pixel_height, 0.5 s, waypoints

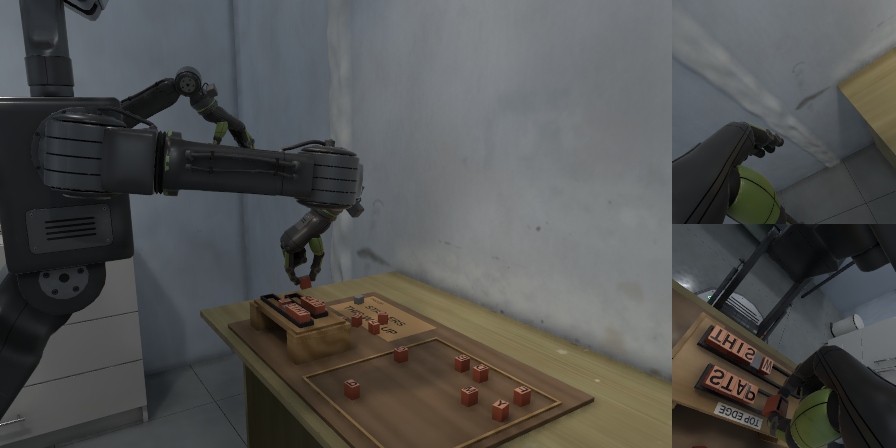R -71 331 1050, 4 98 21, -93 11 -34, 8, tips 15 31 124, 15 63 125, 7 44 63, -10 42 56, -22 41 51. L -283 108 1430, -1 100 0, -81 -1 -59, 96, tips 15 12 123, 21 -106 124, 4 -106 125, -13 -107 122, -28 -104 102. Base. Camera 462, 0 20 98, 100 1 0

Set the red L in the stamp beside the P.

R301281122500477498492t501508498i501492498m500500500r500500500l501499501 L231156354500500500500 B500500500
